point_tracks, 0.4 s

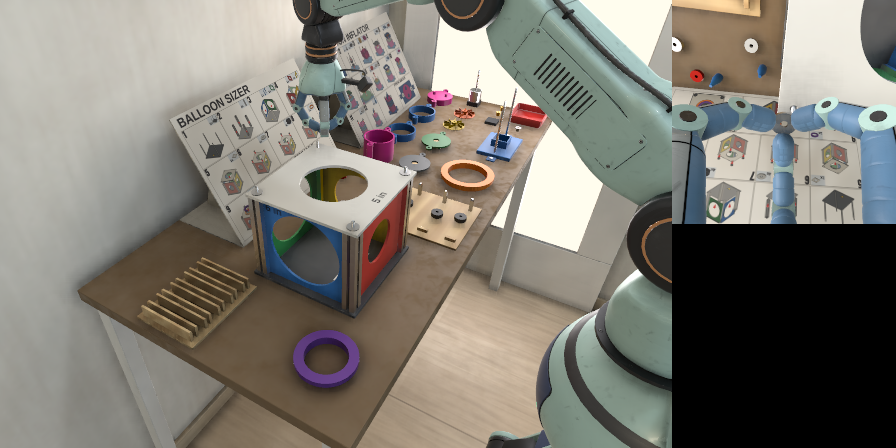R -26 -190 1018, 1 79 61, -82 35 -45, 15, tips 0 -16 132, 13 7 133, -14 8 133. Base. Camera 690, 0 -80 -60
0: (321.0, 73.0, 0.945)
1: (329.6, 127.9, 1.026)
2: (315.1, 132.5, 1.010)
3: (0.000, -0.016, 0.132)
4: (0.013, 0.007, 0.133)
5: (-0.014, 0.008, 0.133)
base: (0.000, 0.000, 0.000)

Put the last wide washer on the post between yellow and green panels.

0: (315.8, 71.0, 0.937)
1: (321.4, 127.7, 1.014)
2: (312.9, 130.3, 1.005)
3: (0.000, -0.013, 0.131)
4: (0.009, 0.005, 0.130)
5: (-0.009, 0.005, 0.130)
